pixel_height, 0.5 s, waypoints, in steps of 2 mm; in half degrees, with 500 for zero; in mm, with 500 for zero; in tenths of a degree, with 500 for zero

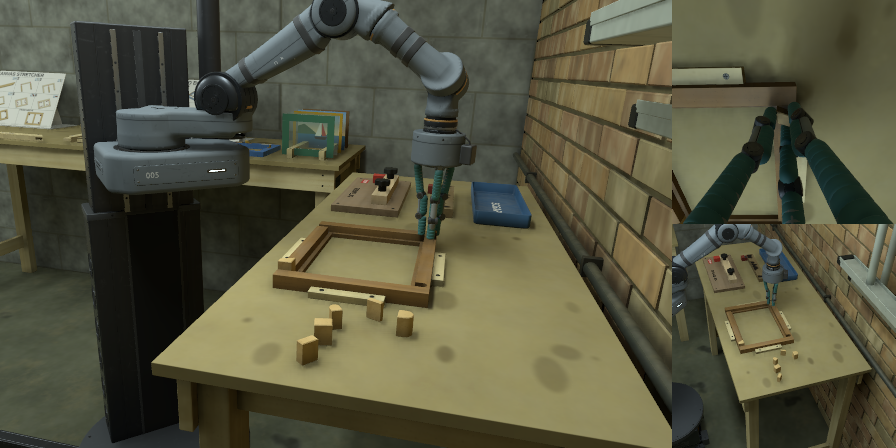R 201 309 1001, -1 100 1, 88 0 48, 17. Base. Camera 1208, 1 29 96, 100 -4 0

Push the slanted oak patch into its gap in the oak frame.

R429230449500500500515 B500500500
